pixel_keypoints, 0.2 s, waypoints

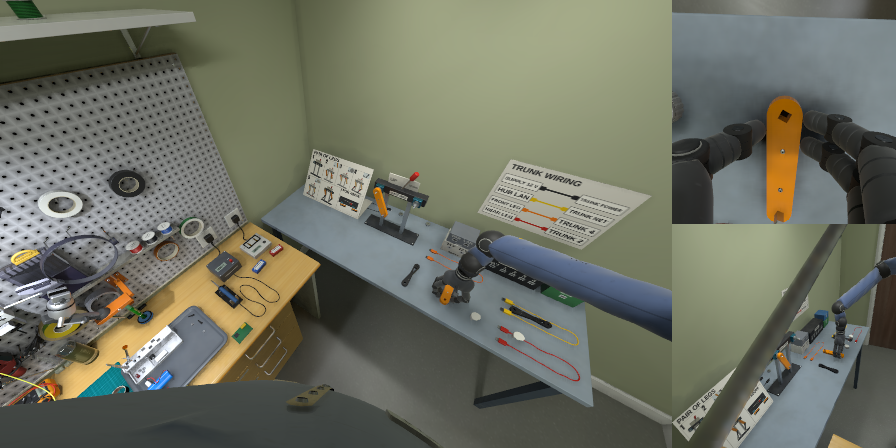R 487 315 987, 1 68 73, -81 -43 40, 38, tips 0 -31 176, 15 29 178, -15 29 178. Base. Camera 959, -1 -69 -73

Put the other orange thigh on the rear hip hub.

R619585501613609504603601498t500501500i500500500m500499501 B500500500
